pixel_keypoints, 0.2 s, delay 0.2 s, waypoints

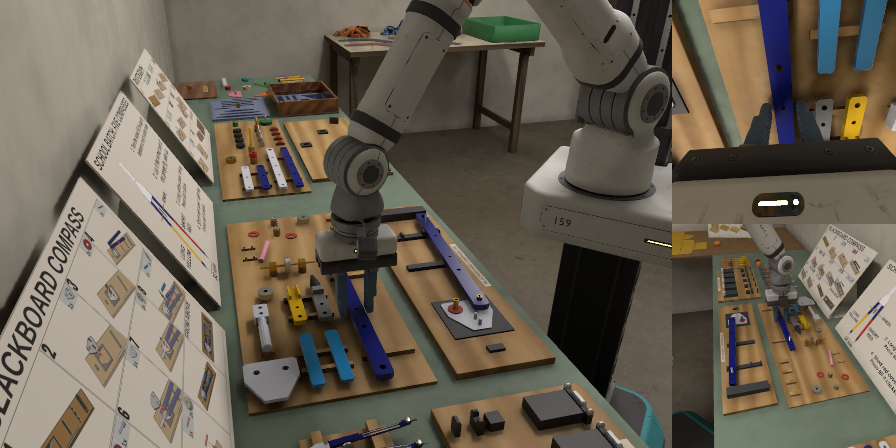R 30 122 860, 1 90 44, -97 11 -19, 30. Base. Camera 511, -1 -90 -44

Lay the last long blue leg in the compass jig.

R519514500525617497512620503 B500500500
